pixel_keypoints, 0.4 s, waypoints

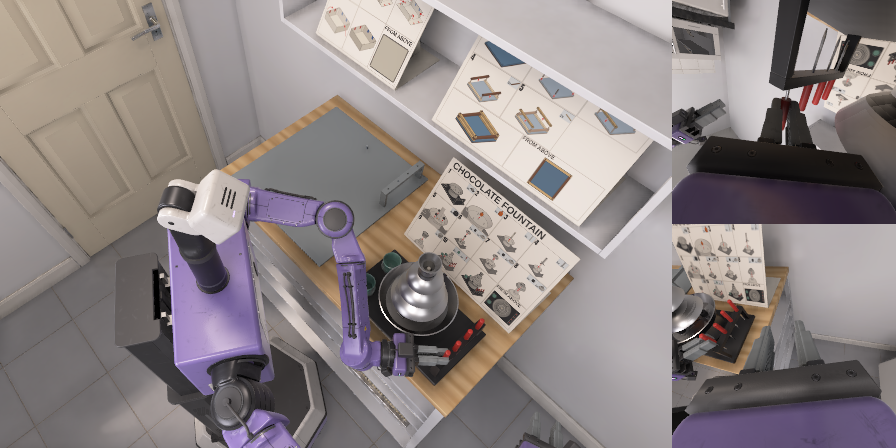R 429 413 1006, 40 -36 85, 89 39 -25, 31. L 264 327 1211, 100 4 -2, 4 -84 54, 12. Base. Camera 1325, 0 -53 -85

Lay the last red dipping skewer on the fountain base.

R704861500 L556695515603693512604704517 B500500500
